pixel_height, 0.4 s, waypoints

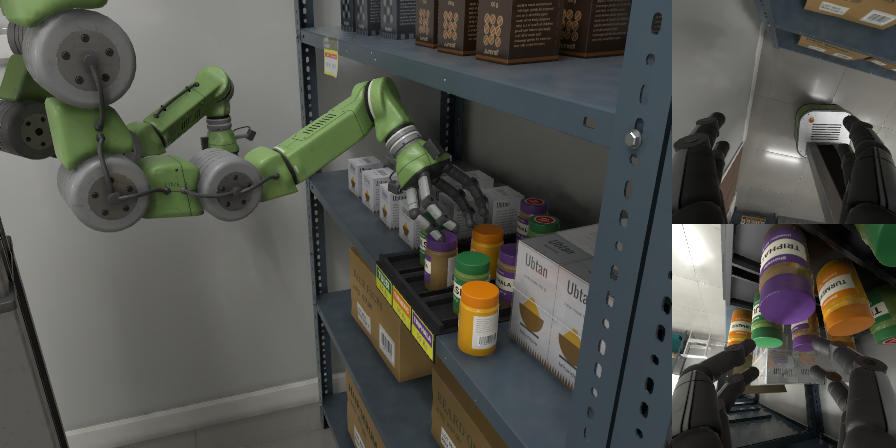R 188 361 850, 50 68 -54, 74 -1 67, 62, tips 19 -39 146, 18 40 147, -18 38 146, -18 -39 147. L -294 459 1361, 0 100 0, 49 0 -87, 126, tips 18 74 147, 18 -74 147, -18 -74 147, -18 74 147. Base. Camera 496, -2 39 92, 100 4 0

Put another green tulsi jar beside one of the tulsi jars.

R470232138497483498499t500500500i500500500m500501500 L226186038500500500500 B500500500
